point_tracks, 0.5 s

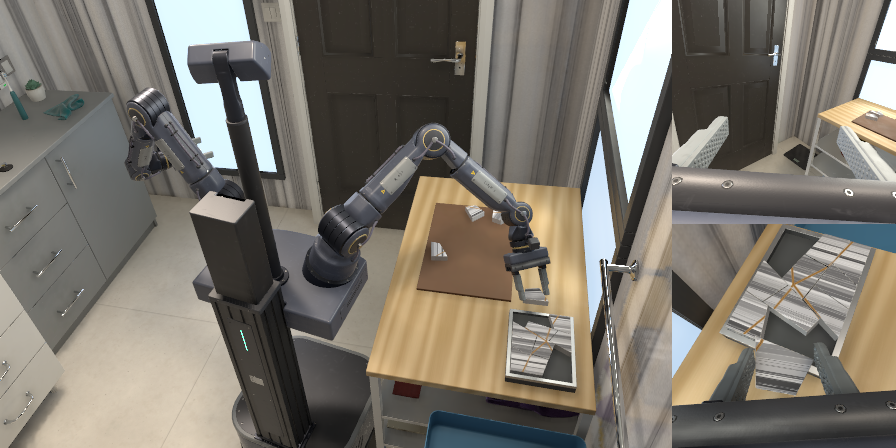R 546 191 1574, 21 98 0, -97 21 -10, 59. L -447 -258 1923, 86 -34 38, 51 49 -71, 110. Base. Camera 2060, -10 -76 -64
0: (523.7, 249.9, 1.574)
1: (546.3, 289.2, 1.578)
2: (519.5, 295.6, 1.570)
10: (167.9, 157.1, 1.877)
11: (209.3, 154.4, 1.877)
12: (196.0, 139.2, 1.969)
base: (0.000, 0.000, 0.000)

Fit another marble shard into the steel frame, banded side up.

0: (538.0, 264.7, 1.545)
1: (553.5, 308.3, 1.542)
2: (527.3, 309.4, 1.549)
10: (168.0, 157.1, 1.877)
11: (209.4, 154.4, 1.877)
12: (196.0, 139.1, 1.969)
